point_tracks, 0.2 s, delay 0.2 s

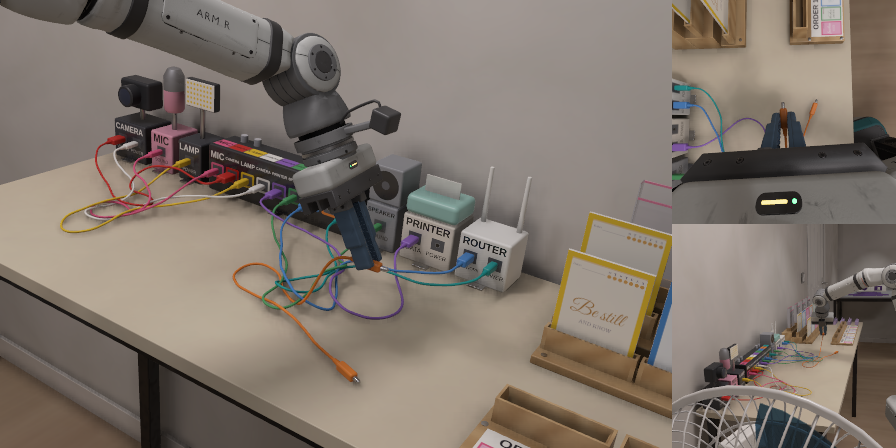R 36 37 871, 34 93 17, -50 32 -81, 10. Camera 508, 8 -91 -41
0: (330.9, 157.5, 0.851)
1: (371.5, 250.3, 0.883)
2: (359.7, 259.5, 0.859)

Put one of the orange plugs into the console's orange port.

0: (300.9, 117.2, 0.882)
1: (341.1, 200.3, 0.936)
2: (341.3, 206.5, 0.918)
